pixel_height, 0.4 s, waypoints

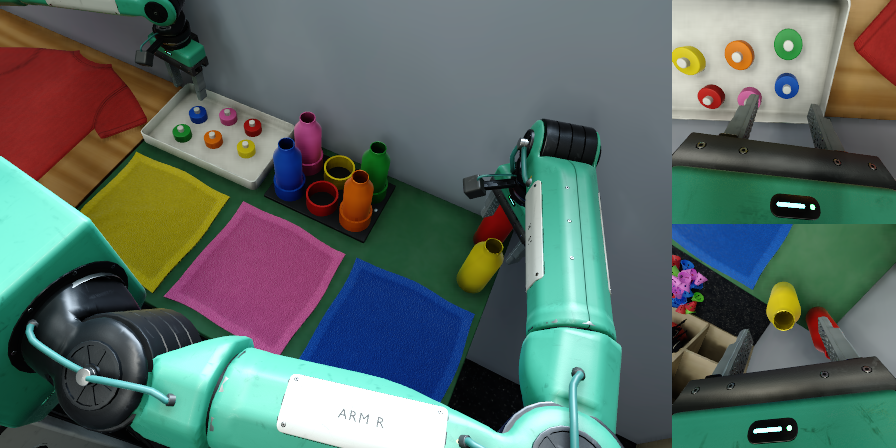R 292 652 379, -1 100 1, -29 -1 96, 80. L -295 735 785, 0 100 0, -83 0 56, 60. Base. Camera 841, 3 86 51, 100 -4 0

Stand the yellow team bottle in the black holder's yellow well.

R482260092501500501500 L188086106500500500500 B500500500
